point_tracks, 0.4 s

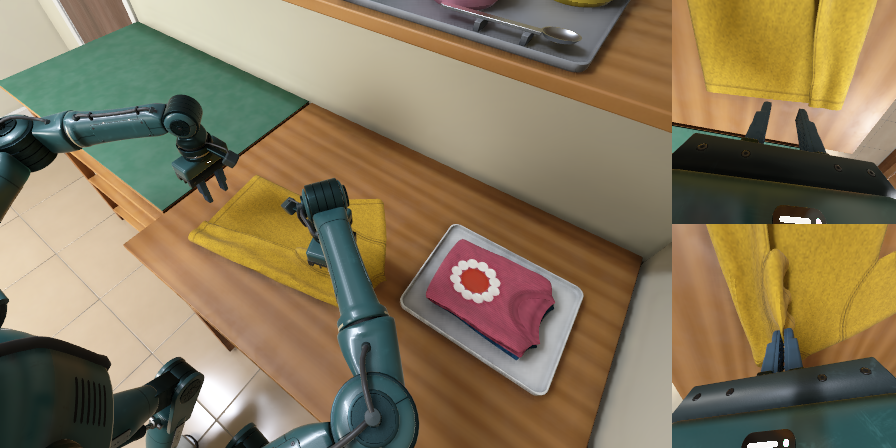R -4 73 714, 7 52 85, 35 -81 47, 4. L -282 -77 820, 1 59 81, -61 65 -46, 35. Base. Camera 1492, -1 -59 -81
0: (328.4, 229.2, 0.612)
1: (331.2, 263.9, 0.708)
2: (335.3, 253.8, 0.719)
10: (197.8, 151.4, 0.723)
11: (205.4, 197.3, 0.807)
12: (223.5, 183.1, 0.833)
base: (0.000, 0.000, 0.000)

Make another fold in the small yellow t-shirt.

0: (314.3, 244.0, 0.571)
1: (322.7, 272.5, 0.674)
2: (326.6, 263.2, 0.682)
10: (197.8, 151.4, 0.723)
11: (205.3, 197.3, 0.807)
12: (223.4, 183.1, 0.833)
